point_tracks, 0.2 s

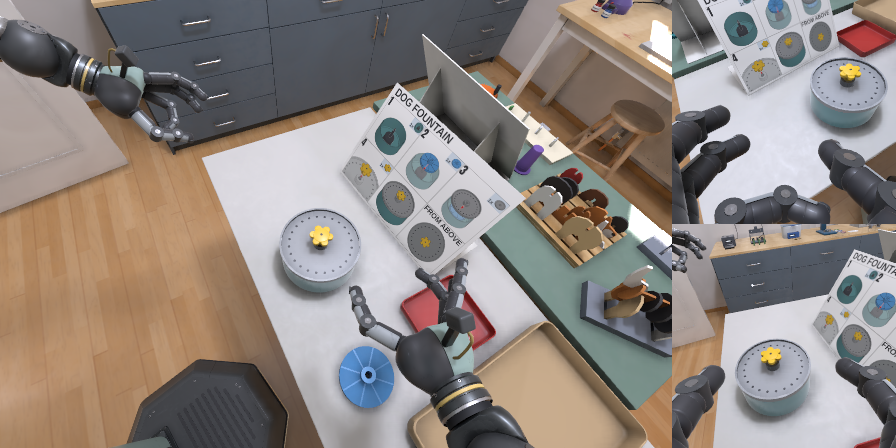R 85 91 446, -31 -62 72, 95 -20 23, 87, tips 0 -57 145, 23 103 129, 0 48 146, -23 103 129. L -289 -203 600, 78 28 56, -7 93 -36, 53, tips 0 37 145, 23 -49 147, 0 -34 147, -23 23 108. Camera 1522, 9 -51 -86
0: (438.3, 362.8, 0.359)
1: (358.6, 294.5, 0.434)
2: (425.1, 276.0, 0.459)
3: (0.000, -0.057, 0.145)
4: (0.023, 0.103, 0.129)
5: (0.000, 0.048, 0.146)
6: (-0.023, 0.103, 0.129)
10: (116.1, 87.5, 0.533)
11: (183.6, 135.0, 0.587)
12: (192.6, 105.0, 0.614)
13: (0.000, 0.037, 0.145)
14: (0.023, -0.049, 0.147)
15: (0.000, -0.034, 0.147)
16: (-0.023, 0.023, 0.108)

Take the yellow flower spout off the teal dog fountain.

0: (413.1, 329.5, 0.393)
1: (347.3, 275.6, 0.475)
2: (399.4, 261.2, 0.497)
3: (0.000, -0.049, 0.145)
4: (0.023, 0.102, 0.129)
5: (0.000, 0.037, 0.146)
6: (-0.023, 0.102, 0.129)
10: (147.9, 100.2, 0.567)
11: (210.7, 141.3, 0.626)
12: (214.3, 113.8, 0.655)
13: (0.000, 0.036, 0.145)
16: (-0.023, 0.023, 0.102)
